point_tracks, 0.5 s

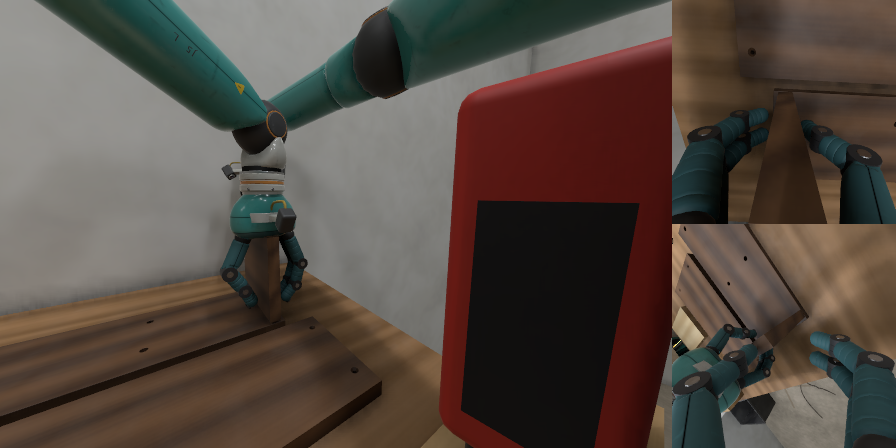R -150 2 427, 1 96 -28, 1 28 96, 54, tips 0 -37 145, 12 35 147, -12 35 146. L -102 103 336, 0 99 14, -82 8 -56, 31, tips 0 24 145, 12 -24 147, -12 -23 146. Base. Camera 198, 0 -99 -14
0: (261.5, 168.0, 0.461)
1: (248.9, 218.0, 0.392)
2: (262.6, 229.0, 0.463)
3: (0.000, -0.037, 0.145)
4: (0.012, 0.035, 0.147)
5: (-0.012, 0.035, 0.146)
10: (263.1, 211.8, 0.320)
11: (249.4, 296.0, 0.322)
12: (283.0, 287.4, 0.351)
13: (0.000, 0.024, 0.145)
14: (0.012, -0.024, 0.147)
15: (-0.012, -0.023, 0.146)
base: (0.000, 0.000, 0.000)

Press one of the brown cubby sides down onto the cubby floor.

0: (262.0, 176.6, 0.465)
1: (249.9, 227.9, 0.396)
2: (263.3, 237.1, 0.466)
3: (0.000, -0.035, 0.146)
4: (0.012, 0.036, 0.146)
5: (-0.012, 0.036, 0.146)
10: (263.1, 226.2, 0.322)
11: (249.1, 309.9, 0.323)
12: (282.8, 300.3, 0.352)
